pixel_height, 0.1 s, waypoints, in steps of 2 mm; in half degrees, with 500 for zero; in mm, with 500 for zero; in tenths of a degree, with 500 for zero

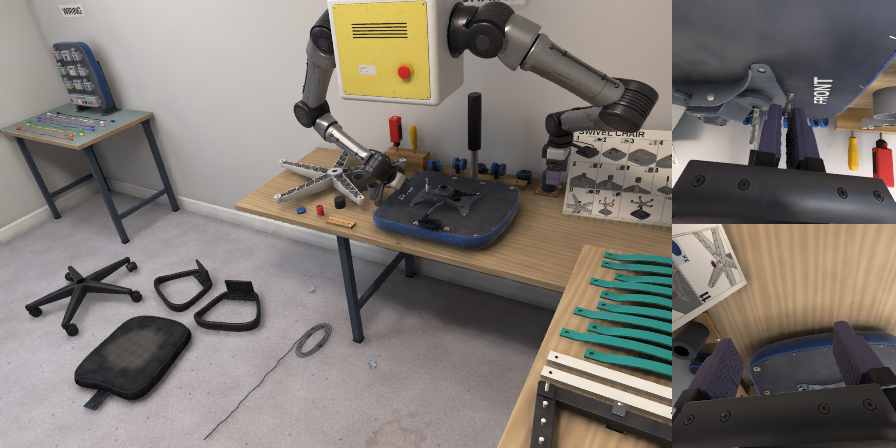R 604 811 1475, 0 100 -1, -54 -1 -84, 90. L 126 879 1628, 51 77 39, -59 -2 81, 10. Base. Camera 1640, -7 52 85, 99 14 0

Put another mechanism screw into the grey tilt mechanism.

R556173414500502500500 L408189382516533462498 B500500500
